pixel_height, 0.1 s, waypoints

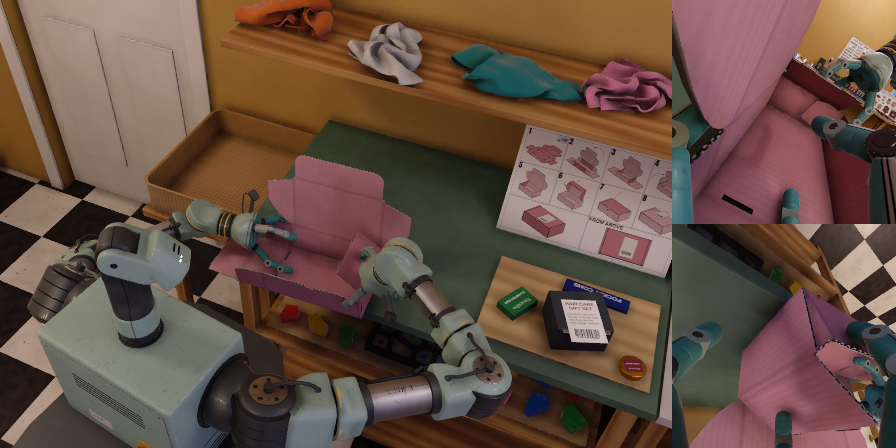R 92 1156 1009, -18 85 49, -93 -32 21, 119, tips 0 -67 146, 59 33 147, -58 33 146. L -86 1166 1156, 97 7 -24, -6 -86 -50, 94, tips 0 36 147, 54 -17 146, -66 -29 148. Base. Camera 1237, 1 69 72, 100 -2 0

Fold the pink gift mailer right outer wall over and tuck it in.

R367283079496497497501t500501500i499501500m500503500 L292244057500500500508t500500500i493499501m490478493 B500500500
